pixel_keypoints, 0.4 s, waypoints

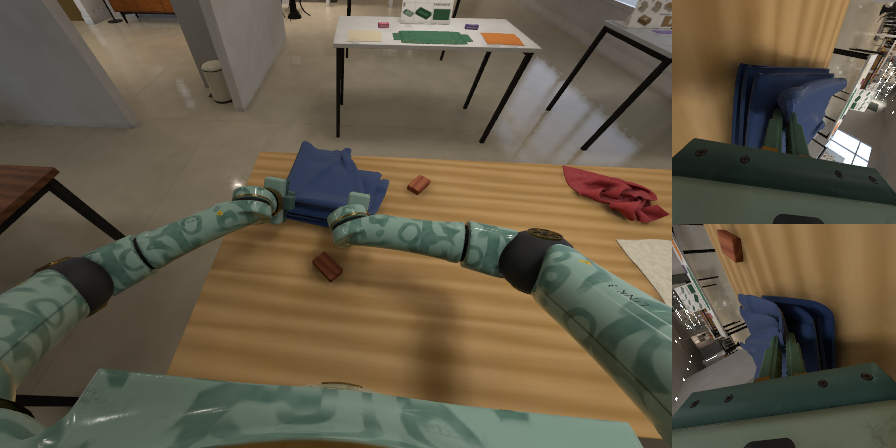R 66 -37 665, 18 -20 96, -15 96 23, 8. L -132 -78 696, 19 -20 96, 15 -96 -23, 7. Base. Camera 1422, 0 -60 -80

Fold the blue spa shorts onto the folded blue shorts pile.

R516495500523473498520492501 L433469497452456498452466496 B500500500
